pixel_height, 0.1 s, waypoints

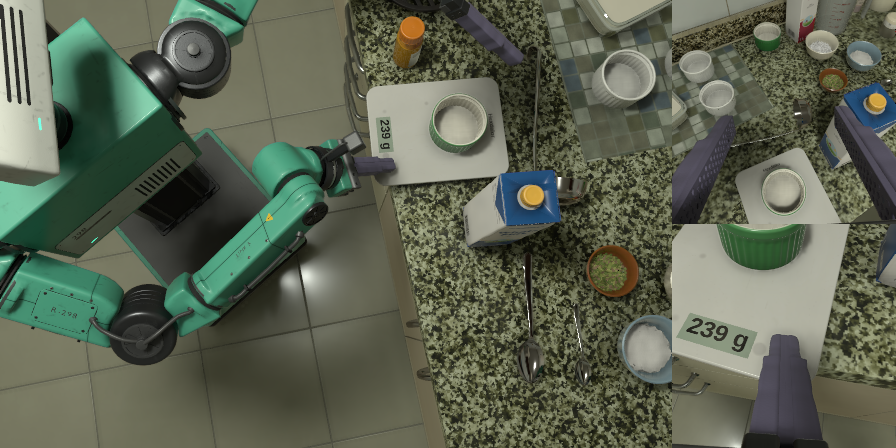R 80 936 253, 71 67 22, 30 0 -95, 0. L 203 600 330, 74 61 -28, -28 -10 -95, 80. Camera 974, -1 99 16, 100 1 0

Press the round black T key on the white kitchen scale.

R377154120500500501543 L519020373
